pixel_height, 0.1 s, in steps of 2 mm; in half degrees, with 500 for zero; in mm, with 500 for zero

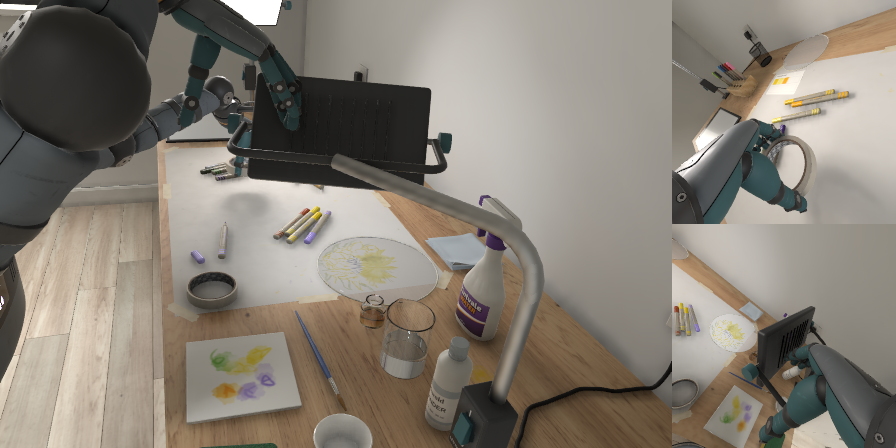R -100 184 578, 0 100 0, 95 0 30, 96, tips 15 -12 123, 21 106 124, 4 106 125, -13 107 122, -28 104 102. L -175 482 1148, 0 100 -1, -30 -1 -95, 89, tips 15 6 125, 21 -98 126, 4 -98 125, -13 -93 121, -27 -92 108. Camera 1292, 4 48 88, 100 -8 0

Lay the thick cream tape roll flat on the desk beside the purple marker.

R237115554500500500500 L247162405500500500486t500489502i500505501m500506501r500503500l499497499
